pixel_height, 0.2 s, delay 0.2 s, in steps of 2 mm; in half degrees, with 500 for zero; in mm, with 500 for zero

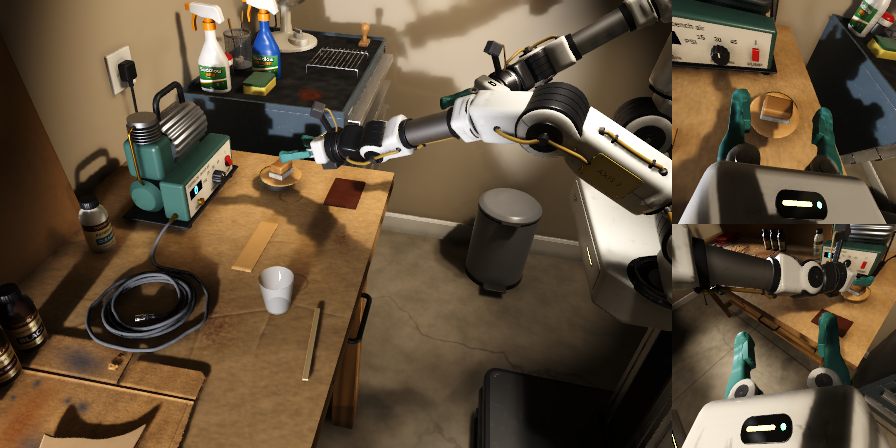R 246 395 917, -82 29 -49, -53 -10 84, 72. L -70 503 961, -82 34 46, 49 0 87, 70. Camera 1500, 1 59 81, 100 -2 0

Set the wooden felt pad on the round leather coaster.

R460111553500500500500 L315134520500500500500
